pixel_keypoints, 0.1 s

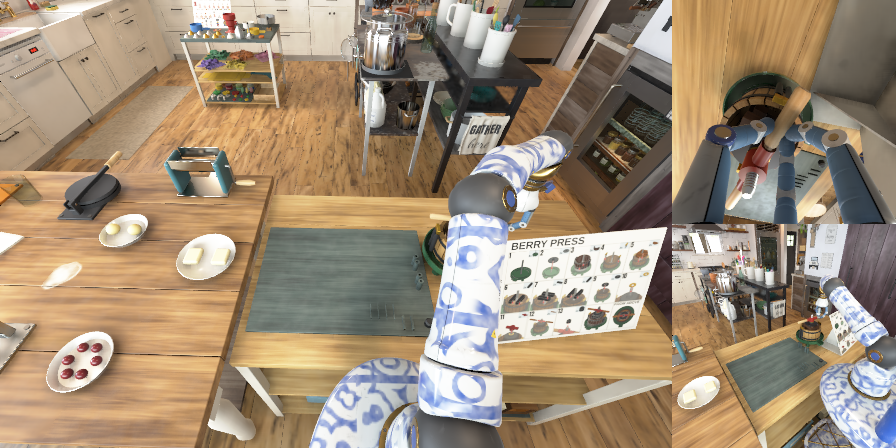R 469 2 811, -1 67 74, -20 73 -66, 8, tips 0 -20 146, 6 7 142, -4 6 143. Base. Camera 796, 0 -68 -74

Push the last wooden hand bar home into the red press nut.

R680451500659491505662507495t500529483i474483476m526481475 B500500500
